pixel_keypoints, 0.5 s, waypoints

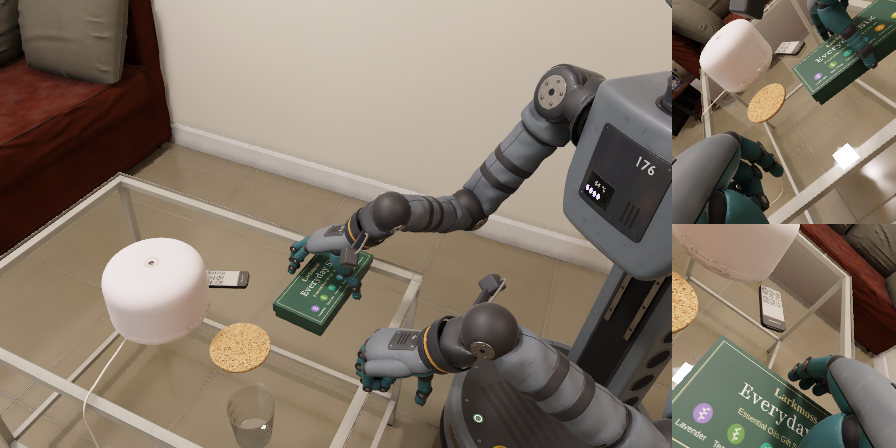R -21 104 988, -4 77 64, -88 -33 35, 96, tips 15 -19 119, 21 113 121, 4 113 121, -13 114 118, -28 111 98. L 77 225 768, -4 77 64, 88 33 -35, 52, tips 15 -1 124, 15 -92 125, 6 -44 74, -10 -40 67, -21 -39 60. Camera 739, 4 -77 -63

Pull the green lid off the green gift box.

R489513504515606503461570503i500500500m500501500l500500500 L562653500577753499529718501t500500500i500500500m500500499r500500499l500500500
